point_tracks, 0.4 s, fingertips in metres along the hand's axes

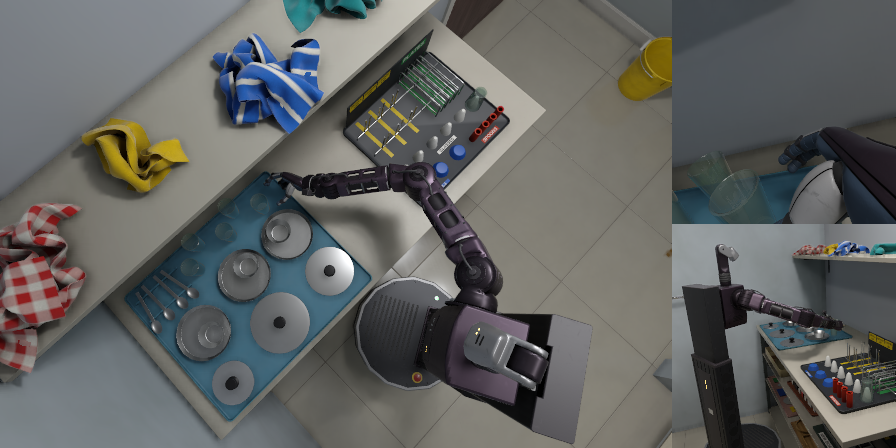R -199 -99 1250, -74 54 39, -51 -84 18, 62, tips 13 2 104, 20 77 105, 5 77 105, -8 34 56, -18 33 50. Base. Camera 1290, 0 -21 -98
0: (299.3, 169.5, 1.203)
1: (278.9, 202.6, 1.243)
2: (266.4, 181.3, 1.258)
3 thumb: (0.013, 0.002, 0.104)
4 index: (0.020, 0.077, 0.105)
5 middle: (0.005, 0.077, 0.105)
6 ring: (-0.008, 0.034, 0.056)
7 little: (-0.018, 0.033, 0.050)
base: (0.000, 0.000, 0.000)

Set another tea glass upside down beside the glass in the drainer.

0: (290.1, 181.2, 1.242)
1: (270.5, 212.7, 1.282)
2: (258.5, 192.0, 1.296)
3 thumb: (0.012, 0.001, 0.104)
6 ring: (-0.009, 0.034, 0.056)
7 little: (-0.018, 0.033, 0.049)
